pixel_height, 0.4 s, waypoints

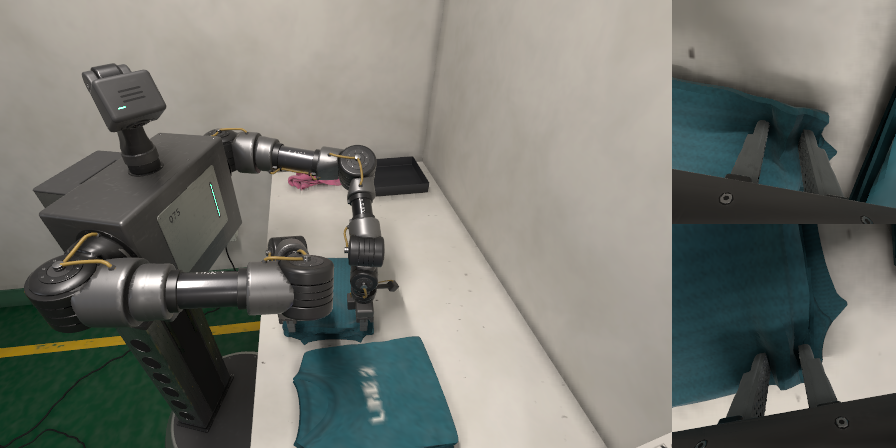R -152 855 627, 0 100 2, 2 2 -100, 30. L 55 855 627, 1 100 2, 2 2 -100, 30. Base. Camera 875, -2 61 79, 100 3 0

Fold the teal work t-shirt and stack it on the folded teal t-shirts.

R292320018500500500490 L362319015500500500489 B500500500
